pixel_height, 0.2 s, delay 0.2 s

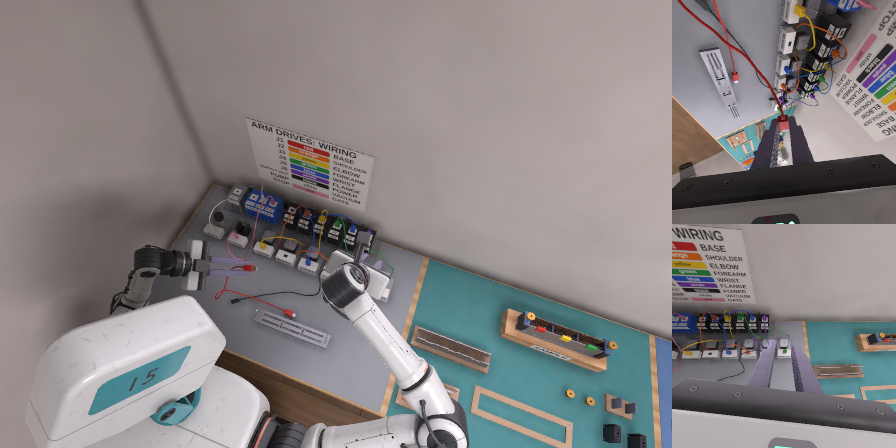R 111 839 386, 31 78 54, 87 0 -50, 27. L -232 995 437, 78 58 21, 7 -42 90, 17. Base. Camera 1274, 2 86 51, 100 -3 0

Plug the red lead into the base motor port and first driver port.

R370261435 L245245392537509483483 B500500500
